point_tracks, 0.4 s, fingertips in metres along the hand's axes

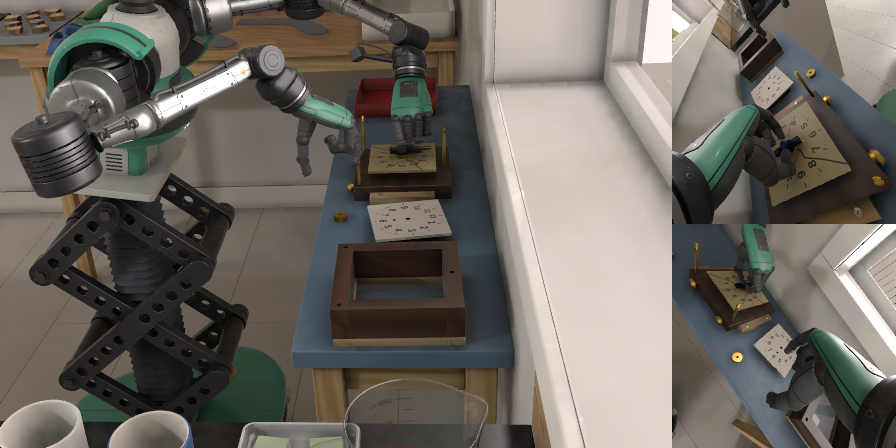R -8 -101 1386, 7 88 47, 94 -22 27, 47, tips 15 4 123, 15 89 124, 7 44 74, -10 40 66, -21 39 59. L 131 -142 1616, 7 88 47, 9 -47 88, 8, tips 17 -29 106, 18 -62 108, 6 -43 74, -10 -40 66, -21 -39 60. Base. Camera 1552, -7 -88 -47
0: (324.8, 93.5, 1.330)
1: (311.3, 166.5, 1.376)
2: (349.3, 158.4, 1.395)
3 thumb: (0.015, 0.004, 0.123)
4 index: (0.015, 0.089, 0.124)
5 middle: (0.007, 0.044, 0.074)
6 ring: (-0.010, 0.040, 0.066)
7 little: (-0.021, 0.039, 0.059)
10: (400.6, 90.4, 1.560)
11: (402.6, 146.7, 1.629)
12: (402.3, 152.5, 1.604)
13 thumb: (0.017, -0.029, 0.106)
14 index: (0.018, -0.062, 0.108)
15 middle: (0.006, -0.043, 0.074)
16 ring: (-0.010, -0.040, 0.066)
17 little: (-0.021, -0.039, 0.060)
base: (0.000, 0.000, 0.000)

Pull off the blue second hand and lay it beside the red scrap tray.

0: (324.8, 93.5, 1.330)
1: (311.2, 166.6, 1.376)
2: (349.4, 158.4, 1.395)
5 middle: (0.007, 0.044, 0.073)
6 ring: (-0.010, 0.041, 0.065)
10: (400.5, 90.3, 1.560)
11: (402.5, 147.2, 1.626)
12: (402.3, 151.8, 1.607)
13 thumb: (0.017, -0.031, 0.107)
14 index: (0.018, -0.057, 0.108)
15 middle: (0.006, -0.043, 0.073)
16 ring: (-0.010, -0.041, 0.066)
17 little: (-0.021, -0.040, 0.059)
